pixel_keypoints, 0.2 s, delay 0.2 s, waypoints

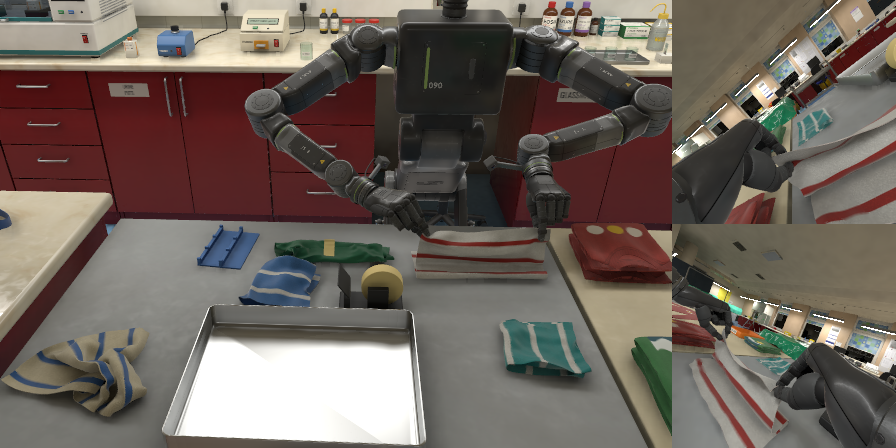R 188 17 1225, 62 78 7, 39 -23 -89, 0, tips 14 40 125, 17 51 126, 6 45 63, -10 43 56, -22 42 51. L 436 25 1210, -2 100 -6, 3 6 100, 0, tips 16 -41 122, 17 -53 124, 7 -45 63, -10 -43 56, -22 -42 51. Base. Camera 1520, 0 -86 -51

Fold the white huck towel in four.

R552445480585512482589510481t502516494i503486495m500500500r500500500l501499501 L706431479704517484707518484t501493497i501506498m500500500r500500499l501501501 B500501500
